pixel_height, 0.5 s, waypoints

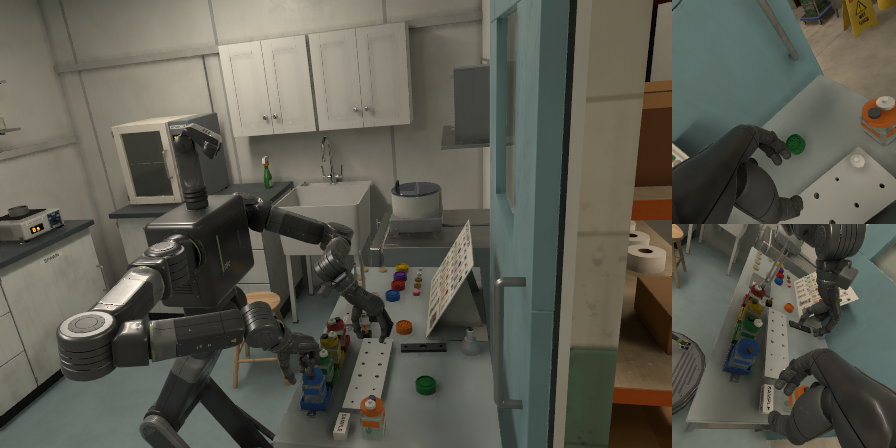R -157 666 922, 0 100 1, 59 -1 81, 27, tips 15 26 124, 24 67 126, 6 68 125, -10 40 66, -22 39 59. L 22 702 1113, -1 100 0, -94 -1 33, 47, tips 15 -16 125, 24 -78 125, 6 -78 125, -10 -40 66, -21 -39 60. Base. Camera 867, -3 32 95, 99 10 0

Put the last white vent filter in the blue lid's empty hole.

R282405220500550500499t500500500i500500500m500500500r500500500l500499499 L369382081500487499500t500500500m500500500r500500500l500500500 B500500500
